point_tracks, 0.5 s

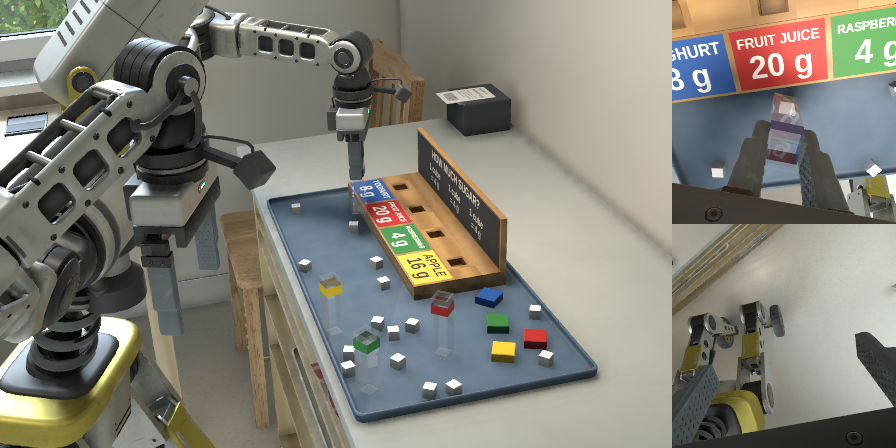R -138 61 898, 6 89 45, -16 45 -88, 110. L 37 -96 1644, 6 90 44, -14 44 -89, 24. Base. Camera 1624, -6 -89 -45
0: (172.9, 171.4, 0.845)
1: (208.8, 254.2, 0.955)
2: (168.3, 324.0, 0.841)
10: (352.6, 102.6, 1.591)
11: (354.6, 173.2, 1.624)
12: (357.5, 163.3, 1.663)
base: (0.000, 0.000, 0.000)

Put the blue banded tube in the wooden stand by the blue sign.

0: (172.9, 171.3, 0.845)
1: (208.8, 254.2, 0.956)
2: (168.3, 323.9, 0.841)
10: (390.1, 78.9, 1.679)
11: (395.1, 145.3, 1.716)
12: (389.8, 138.0, 1.749)
